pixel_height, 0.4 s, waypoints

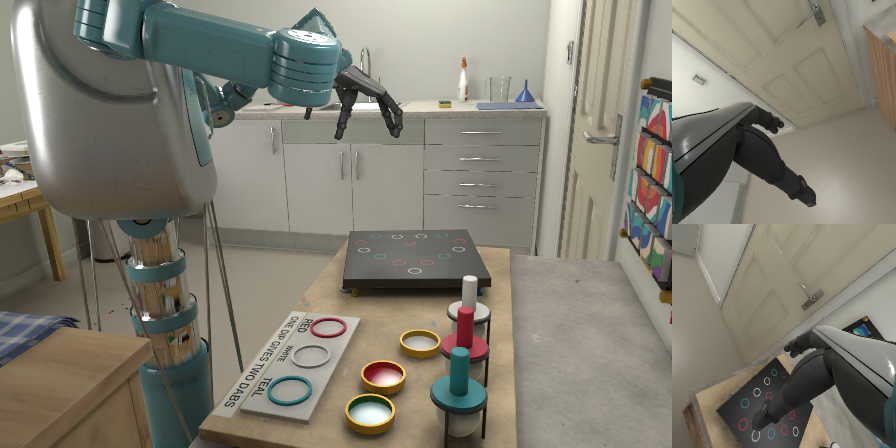R 57 159 1061, -1 100 -1, 98 1 19, 96, tips 15 -12 123, 21 106 124, 4 106 125. L -30 163 1463, 0 100 0, -98 0 -18, 96, tips 15 12 123, 21 -106 124, 4 -106 125. Base. Camera 432, -1 32 95, 100 4 0

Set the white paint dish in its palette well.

R397163230491456532500 L327113269 B500500500
